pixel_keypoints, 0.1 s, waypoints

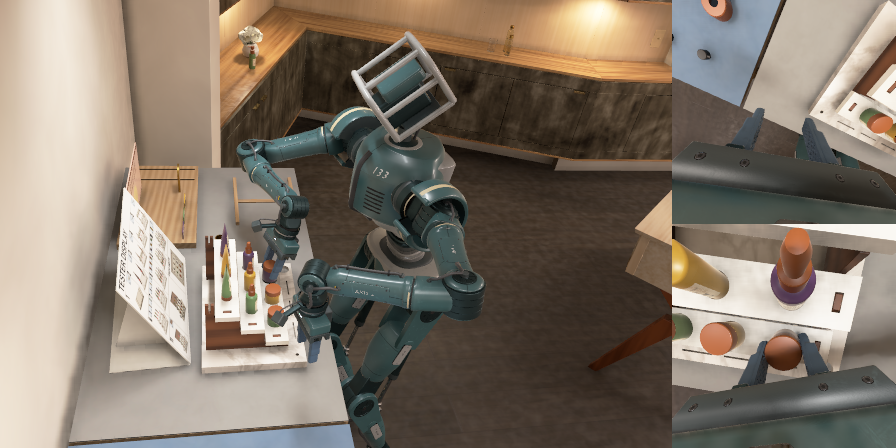R -184 128 1724, -36 83 43, -50 -56 66, 41. L -65 280 1398, -10 81 58, -41 -56 72, 54. Base. Camera 1188, 10 -81 -58

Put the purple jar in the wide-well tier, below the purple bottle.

R448516501438576503430560499 L475624500465665500477700500 B500500500
